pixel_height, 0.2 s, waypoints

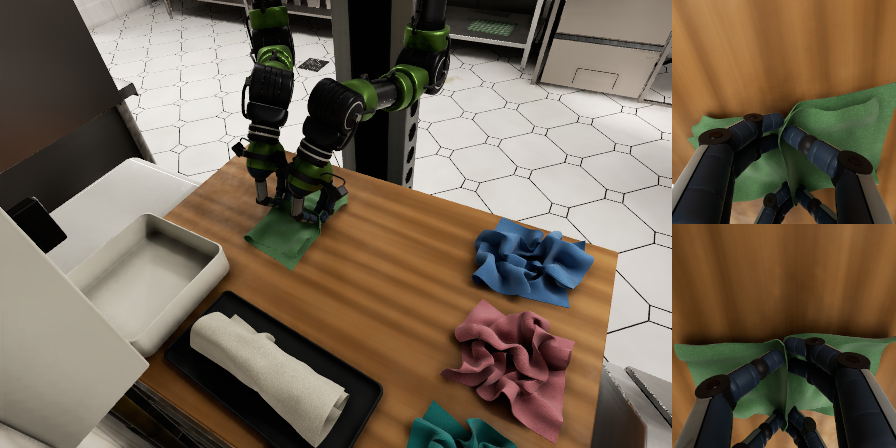R -164 574 624, 7 100 -2, 47 -1 88, 0, tips 0 -8 142, 12 9 144, -12 9 144. L -84 574 570, -3 100 4, -74 1 -67, 0, tips 0 8 142, 12 -9 144, -12 -10 144. Base. Camera 600, -5 72 69, 100 7 0

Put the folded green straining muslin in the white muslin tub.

R268179083489505506499t500519490i500485494m500486494 L305195083491509508500t500482490i500515493m500516493 B500500500
